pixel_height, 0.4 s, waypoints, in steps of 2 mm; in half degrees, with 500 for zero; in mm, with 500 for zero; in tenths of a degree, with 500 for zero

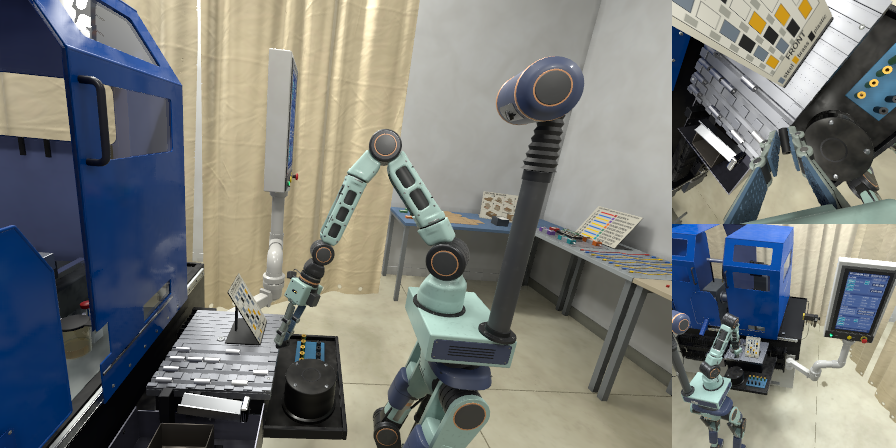R -102 598 869, -33 93 -18, 51 34 79, 16. Base. Camera 1514, 2 26 96, 100 -9 0

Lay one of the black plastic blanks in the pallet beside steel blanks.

R238344457528471530484 B500500500
